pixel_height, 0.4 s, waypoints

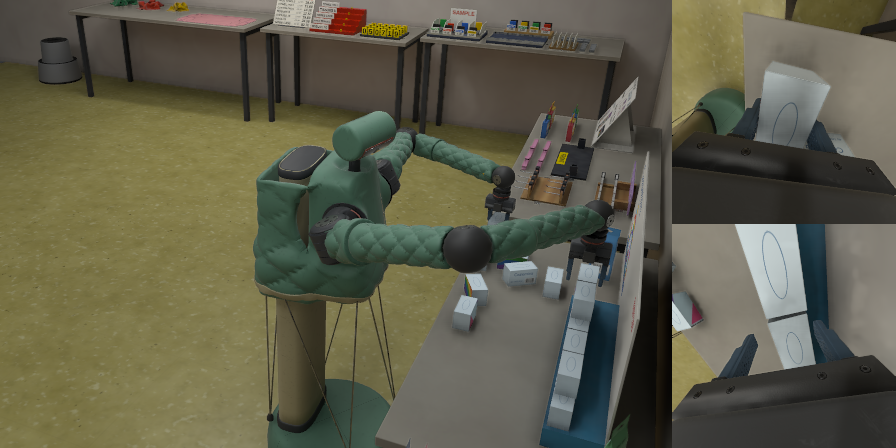R 743 1060 1735, 0 100 0, 92 0 -40, 79. L 663 1260 2471, 0 100 0, 89 0 -46, 55. Base. Camera 1334, 0 46 89, 100 -1 0

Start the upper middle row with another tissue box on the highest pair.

R559261308 L501212140500500500499 B500500500
